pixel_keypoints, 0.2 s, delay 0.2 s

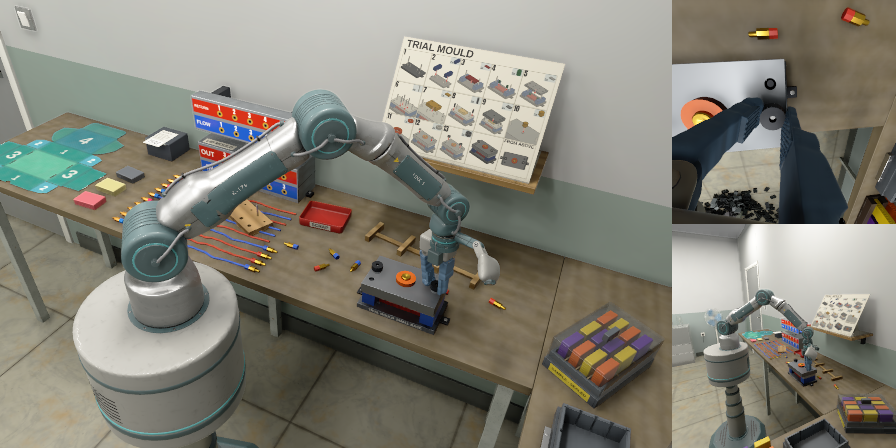R 267 161 1367, 4 83 55, 70 37 -62, 27. Camera 1059, 2 -80 -60

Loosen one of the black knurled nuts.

R606535501597588498611595506
